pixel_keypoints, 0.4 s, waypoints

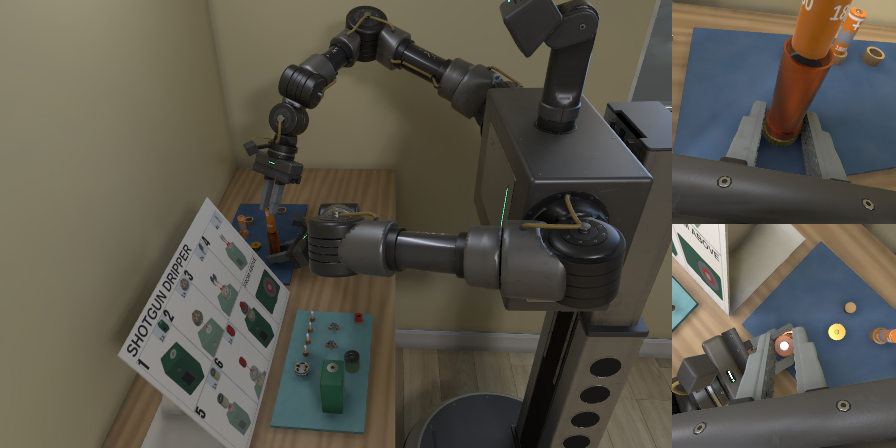R -157 -39 1243, -25 94 23, -78 -34 52, 17. L -148 74 1324, -80 22 55, 36 -55 75, 33. Base. Camera 854, -4 -81 -58

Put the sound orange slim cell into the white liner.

R445405505437481507429475504 L477528500444535499436551503 B500500500
